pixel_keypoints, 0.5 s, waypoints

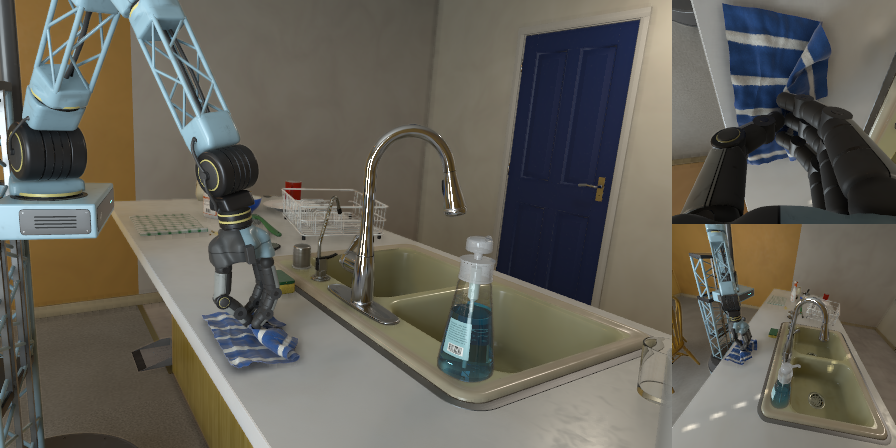R -162 170 928, 10 95 28, 88 -22 43, 0, tips 0 -11 176, 30 -1 176, 0 11 180, -30 -1 176. Camera 1332, 5 -98 -21

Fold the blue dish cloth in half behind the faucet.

R392557490399646492409641492t500510495i500500500m500489496r500500501
